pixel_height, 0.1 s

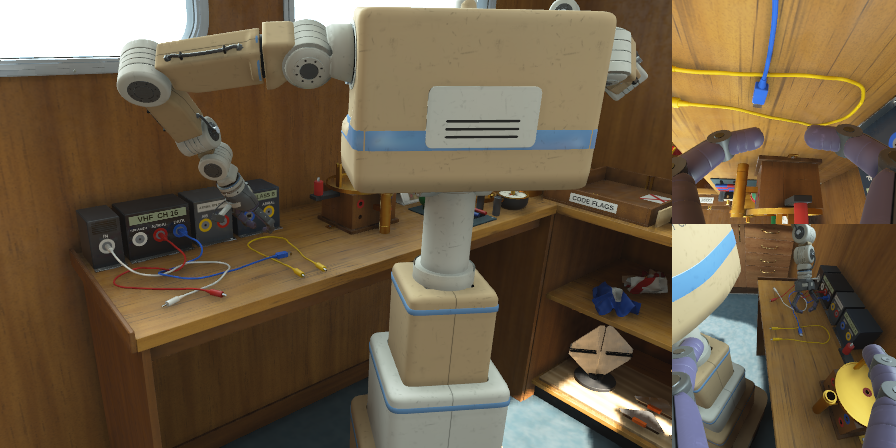R 312 111 1329, -82 44 -36, -44 -11 89, 126, tips 0 -74 146, 0 74 147. L -181 482 1245, 34 85 41, -78 2 63, 29, tips 0 23 130, 0 -23 131. Base. Camera 562, 1 35 94, 100 -2 0

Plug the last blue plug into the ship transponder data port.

L266230078500517501499i500500500
